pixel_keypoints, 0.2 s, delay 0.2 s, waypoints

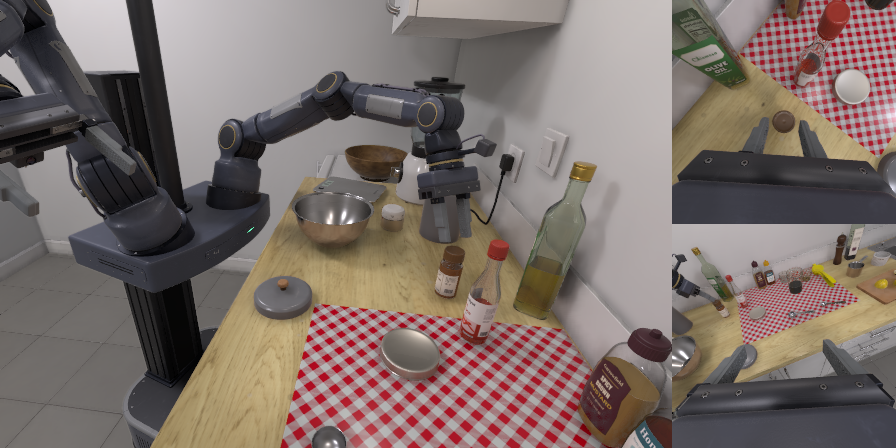R -301 -51 407, 77 64 2, -38 48 -79, 110. L 226 18 652, 15 99 6, -89 16 -42, 43. Camera 430, 5 -89 -44

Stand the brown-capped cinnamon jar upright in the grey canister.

R169337501293407500187470501 L608430508601529506630517514
